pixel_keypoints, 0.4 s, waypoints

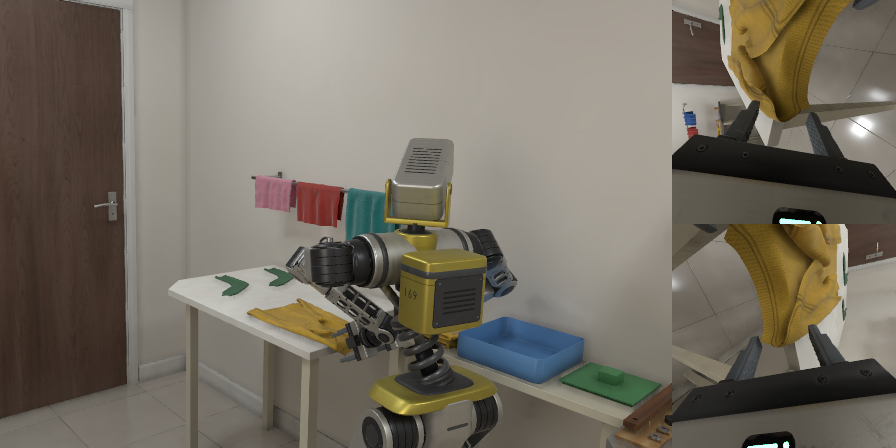R 107 357 1875, -62 37 69, -32 -92 22, 66. L 14 367 1786, -62 37 69, 31 92 -22, 66. Base. Camera 649, 4 -99 -16

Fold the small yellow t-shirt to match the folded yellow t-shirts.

R568648485545681485538646485 L539661483516695485508658484 B500500500
